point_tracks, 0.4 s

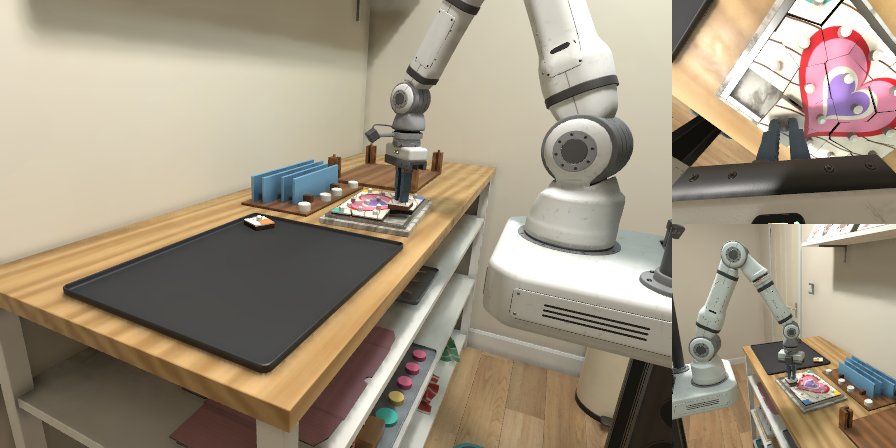R 157 -66 1034, -4 95 31, -39 -30 87, 11. Base. Camera 1200, 4 -95 -31
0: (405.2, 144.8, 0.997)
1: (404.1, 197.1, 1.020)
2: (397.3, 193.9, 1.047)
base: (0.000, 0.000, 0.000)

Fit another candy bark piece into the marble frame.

0: (404.6, 152.1, 1.002)
1: (402.3, 203.4, 1.030)
2: (397.9, 201.2, 1.048)
